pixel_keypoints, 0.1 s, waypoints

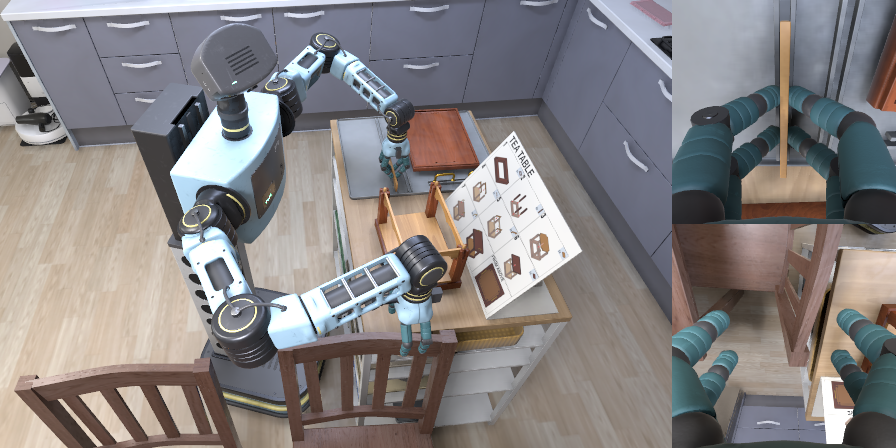R 143 208 954, 1 66 75, -16 -74 65, 79, tips 19 -48 131, 19 47 131, -19 48 131, -19 -48 132. L 184 -172 1530, 1 66 75, 99 -9 6, 0, tips 18 8 131, 19 -8 132, -19 -8 131, -19 9 131. Base. Camera 1076, 0 -66 -75

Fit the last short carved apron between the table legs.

R576604500576688498563619502t500500500i500500500m500501500r500500500 L559374499558418499555418499t500480488i500531480m500529481r500473482 B500500500
